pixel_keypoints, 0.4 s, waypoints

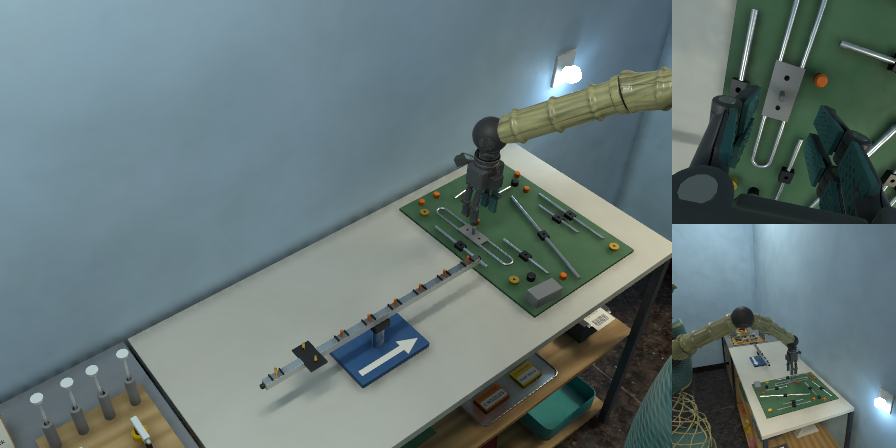R 370 -41 2028, 1 74 67, 80 -41 45, 53. Base. Camera 2231, 0 -75 -67

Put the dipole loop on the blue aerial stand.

R643458526 B500500500
